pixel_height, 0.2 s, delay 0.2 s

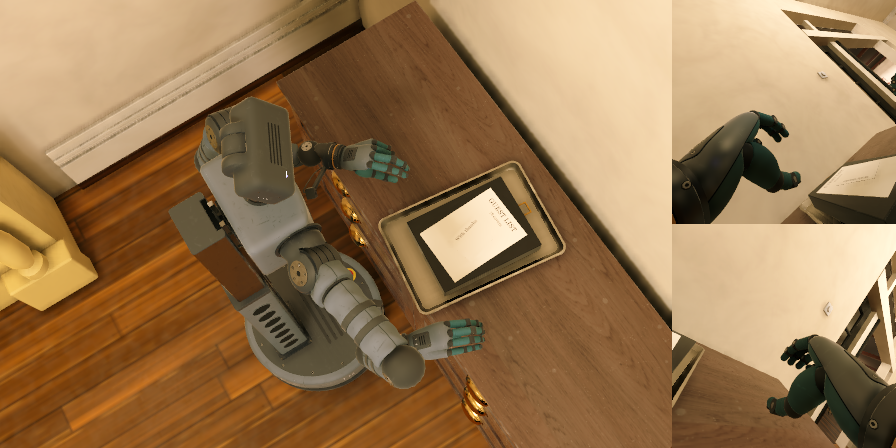R 74 1825 371, 78 62 12, 61 -79 10, 62, tips 14 9 124, 21 85 125, 4 86 126, -12 86 121, -27 87 110. L -68 1783 736, 88 40 -24, -39 92 11, 57, tips 15 -11 125, 24 -83 126, 6 -83 125, -10 -40 66, -22 -39 60. Camera 1963, -11 94 33, 99 12 0

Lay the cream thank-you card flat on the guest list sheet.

done
